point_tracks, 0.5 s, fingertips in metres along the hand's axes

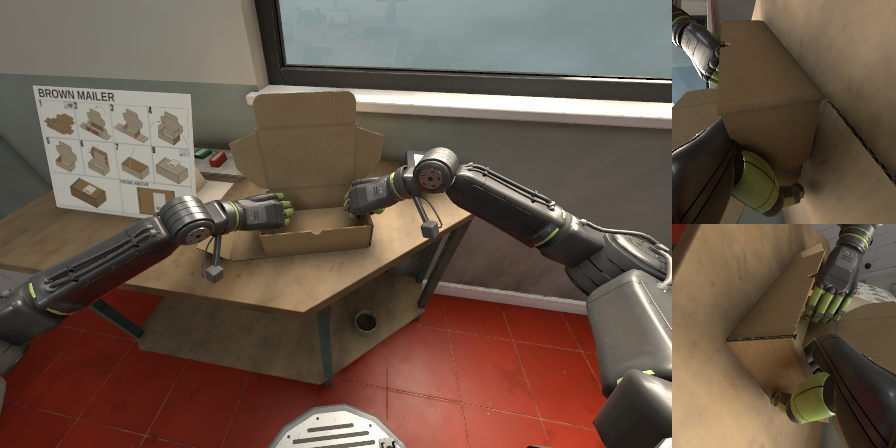R 61 -24 598, -7 24 97, -99 9 -9, 3, tips 15 36 124, 20 54 126, 3 54 125, -12 55 121, -28 54 110. L -156 -16 598, -8 -8 99, -99 9 -8, 38, tips 15 -16 124, 21 -70 126, 3 -69 125, -12 -70 122, -28 -71 109. Base. Head -5 44. Camera 421, 0 -72 -69
0: (369.4, 197.0, 0.481)
1: (364.0, 213.0, 0.599)
2: (355.0, 213.8, 0.597)
3 thumb: (0.015, 0.036, 0.124)
4 index: (0.020, 0.054, 0.126)
5 middle: (0.003, 0.054, 0.125)
6 ring: (-0.012, 0.055, 0.121)
7 little: (-0.028, 0.054, 0.110)
10: (262.5, 220.1, 0.479)
11: (261.0, 217.6, 0.596)
12: (284.6, 215.7, 0.600)
13 thumb: (0.015, -0.016, 0.124)
14 index: (0.021, -0.070, 0.126)
15 middle: (0.003, -0.069, 0.125)
16 ring: (-0.012, -0.070, 0.122)
17 little: (-0.028, -0.071, 0.109)
base: (0.000, 0.000, 0.000)
head: (-0.092, 0.764)

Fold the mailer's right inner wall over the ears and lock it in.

0: (368.8, 200.5, 0.491)
1: (363.4, 216.4, 0.608)
2: (355.7, 217.1, 0.606)
3 thumb: (0.020, 0.077, 0.102)
4 index: (0.019, 0.031, 0.115)
5 middle: (0.005, 0.043, 0.119)
6 ring: (-0.012, 0.051, 0.119)
7 little: (-0.027, 0.052, 0.108)
10: (261.6, 224.3, 0.472)
11: (263.9, 219.2, 0.589)
12: (280.2, 217.8, 0.592)
13 thumb: (0.016, -0.036, 0.121)
14 index: (0.020, -0.060, 0.123)
15 middle: (0.004, -0.065, 0.123)
16 ring: (-0.012, -0.064, 0.121)
17 little: (-0.027, -0.066, 0.109)
